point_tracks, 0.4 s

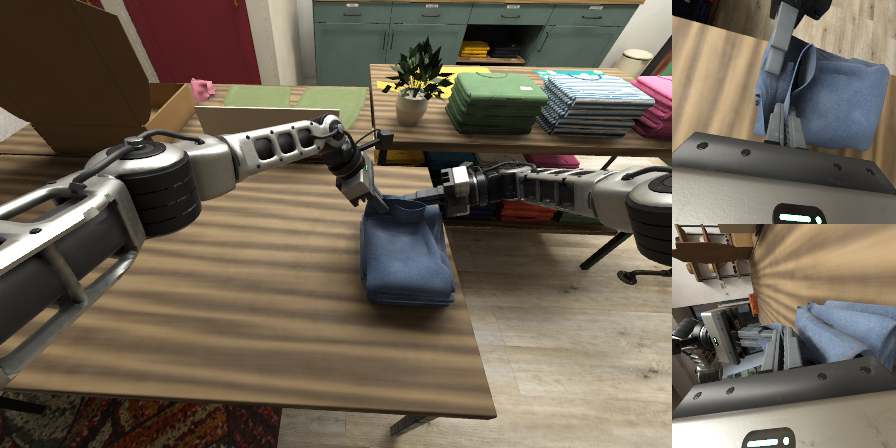R 167 -54 624, -93 14 35, 36 54 76, 4. L 102 -40 606, 59 56 58, -6 74 -67, 4. Base. Head 0 49. Camera 1342, 0 -66 -75
0: (466.5, 190.0, 0.582)
1: (407.8, 196.2, 0.615)
2: (409.5, 202.5, 0.633)
10: (350.8, 167.6, 0.537)
11: (381.4, 208.5, 0.598)
12: (380.8, 201.0, 0.614)
base: (0.000, 0.000, 0.000)
head: (-0.001, 0.848)

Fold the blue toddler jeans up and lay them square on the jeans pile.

0: (467.0, 190.7, 0.583)
1: (408.3, 197.1, 0.617)
2: (410.2, 203.6, 0.635)
10: (349.8, 168.5, 0.539)
11: (380.4, 208.8, 0.601)
12: (379.8, 201.4, 0.616)
head: (0.001, 0.848)
